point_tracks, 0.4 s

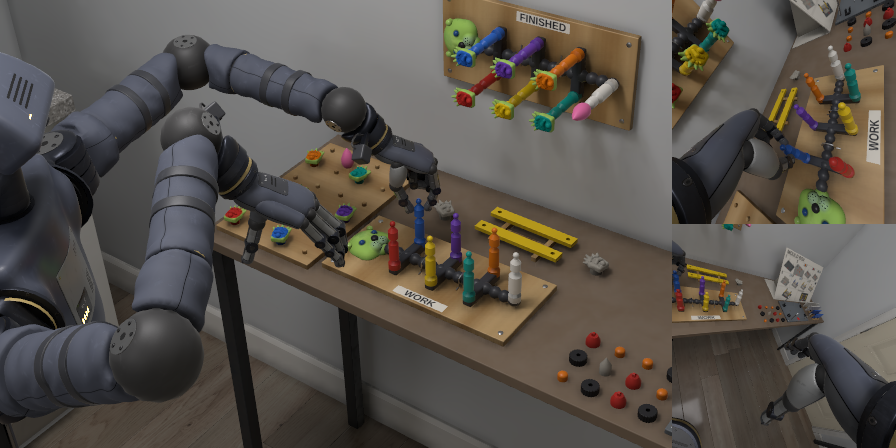R -57 36 1466, 7 81 58, 100 -9 0, 96, tips 15 -12 123, 21 106 124, 4 106 125, -13 107 122, -28 104 102. L 139 -32 1910, 11 81 58, -99 12 2, 5, tips 15 -34 124, 15 -64 125, 7 -45 63, -10 -43 56, -22 -42 51. Base. Camera 1205, -7 -81 -58
0: (283.0, 174.4, 1.396)
1: (247.5, 254.7, 1.466)
2: (335.8, 247.0, 1.466)
3: (0.015, -0.012, 0.123)
4: (0.021, 0.106, 0.124)
5: (0.004, 0.106, 0.125)
6: (-0.013, 0.107, 0.122)
7: (-0.028, 0.104, 0.102)
10: (411.3, 144.7, 1.841)
11: (409.0, 205.3, 1.910)
12: (423.8, 203.4, 1.910)
13: (0.015, -0.034, 0.124)
14: (0.015, -0.064, 0.125)
15: (0.007, -0.045, 0.063)
16: (-0.010, -0.043, 0.056)
17: (-0.022, -0.042, 0.051)
base: (0.000, 0.000, 0.000)

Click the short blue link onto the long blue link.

0: (282.9, 174.3, 1.396)
1: (247.5, 254.7, 1.466)
2: (335.8, 247.0, 1.466)
10: (415.6, 137.7, 1.833)
11: (411.7, 199.0, 1.902)
12: (424.2, 197.8, 1.902)
13: (0.015, -0.036, 0.124)
14: (0.015, -0.062, 0.125)
15: (0.006, -0.044, 0.075)
16: (-0.010, -0.040, 0.066)
17: (-0.021, -0.039, 0.060)
